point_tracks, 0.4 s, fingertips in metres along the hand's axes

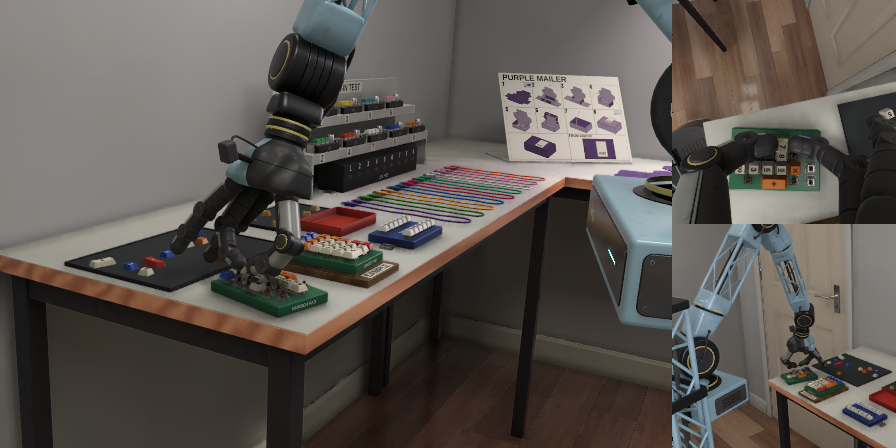R -121 60 987, -30 95 -4, -72 -19 67, 10, tips 0 -19 158, 30 110 168, 0 15 160, -30 111 168. Camera 340, 4 -97 -24
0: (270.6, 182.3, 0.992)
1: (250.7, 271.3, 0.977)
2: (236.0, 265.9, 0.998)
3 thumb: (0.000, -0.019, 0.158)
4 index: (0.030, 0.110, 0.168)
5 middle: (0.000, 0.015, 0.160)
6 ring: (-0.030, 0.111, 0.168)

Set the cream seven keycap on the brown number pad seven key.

0: (270.7, 184.2, 0.993)
1: (248.2, 272.4, 0.980)
2: (238.6, 268.8, 0.994)
3 thumb: (0.000, -0.016, 0.157)
4 index: (0.030, 0.109, 0.168)
5 middle: (0.000, 0.011, 0.159)
6 ring: (-0.030, 0.111, 0.167)
